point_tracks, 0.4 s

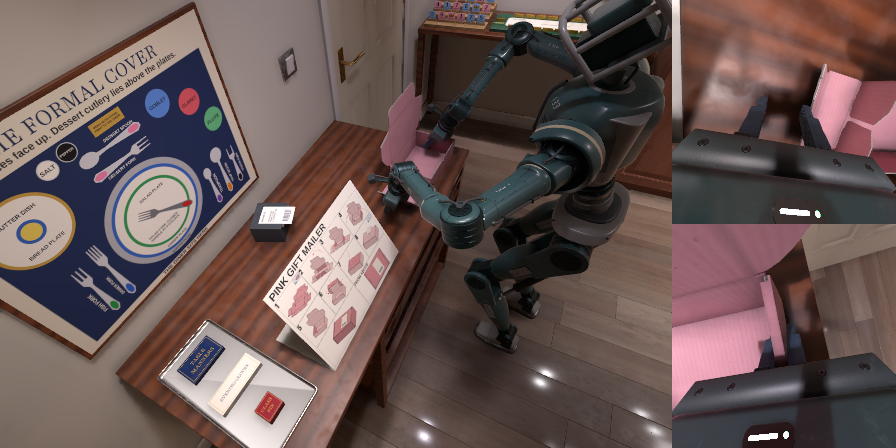R 366 -320 1477, -33 38 86, 51 -70 50, 9. L 184 -65 1244, -5 39 92, 47 -80 37, 46. Base. Camera 978, -11 -64 -76
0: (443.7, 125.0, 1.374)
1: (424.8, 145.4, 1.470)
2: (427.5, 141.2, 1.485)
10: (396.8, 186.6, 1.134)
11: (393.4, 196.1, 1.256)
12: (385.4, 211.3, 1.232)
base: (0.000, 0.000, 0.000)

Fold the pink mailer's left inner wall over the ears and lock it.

0: (443.5, 126.3, 1.372)
1: (424.3, 145.4, 1.471)
2: (426.2, 142.4, 1.481)
10: (399.1, 196.1, 1.148)
11: (398.6, 188.0, 1.269)
12: (389.8, 211.2, 1.268)
